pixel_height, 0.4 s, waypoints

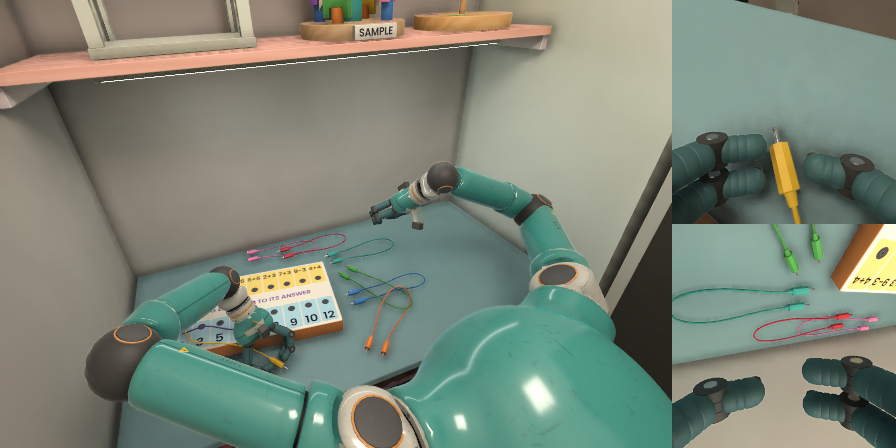R 108 524 846, -53 72 44, -80 -26 -54, 22, tips 0 -20 129, 12 19 131, -12 19 131. L -158 703 514, 44 86 -24, -73 19 -66, 22, tips 0 20 129, 12 -19 130, -12 -19 130. Base. Camera 716, -2 54 84, 100 4 0

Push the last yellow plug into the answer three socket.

R381218192500500500499t500501499i500500500m500500500 L279365006500500500498t500497500i500502500m500502500 B500500500
